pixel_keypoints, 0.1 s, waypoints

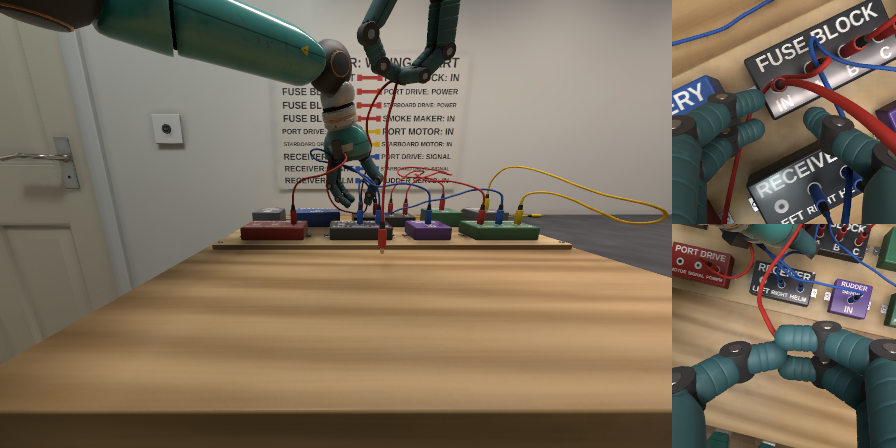R 77 -179 286, -14 79 59, 96 -4 27, 0, tips 0 -7 129, 12 3 130, -12 3 131. L 46 -54 476, 24 82 52, 87 5 -49, 26, tips 0 22 145, 12 -21 147, -12 -21 146. Base. Head 0 13. Camera 124, 0 -98 -22

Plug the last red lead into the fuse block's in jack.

R596107504552289502566291502t500504497i500498498m500496498 L505369478528455483511456478t500500500i500500499m500500500 B500500500 E498499
